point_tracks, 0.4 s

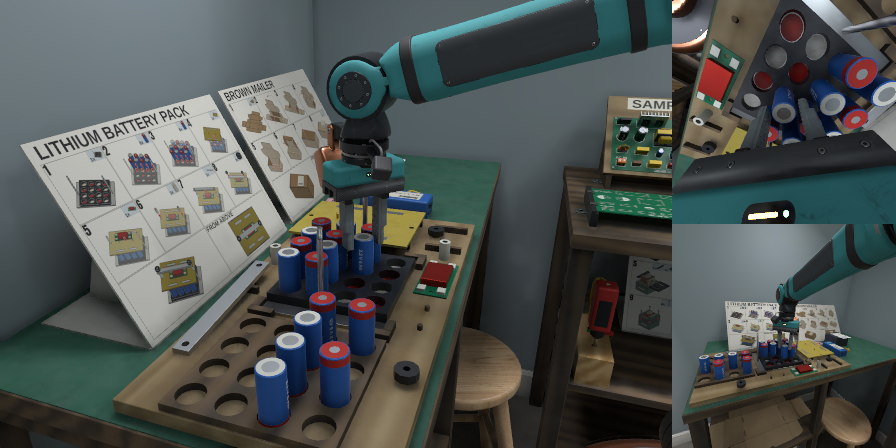R 41 21 795, 1 92 38, -90 18 -40, 40. Camera 1217, -1 -92 -38
0: (362.8, 159.5, 0.749)
1: (379.3, 233.0, 0.807)
2: (344.4, 240.5, 0.783)

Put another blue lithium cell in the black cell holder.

0: (363.5, 145.4, 0.710)
1: (380.7, 223.9, 0.768)
2: (344.0, 231.4, 0.744)
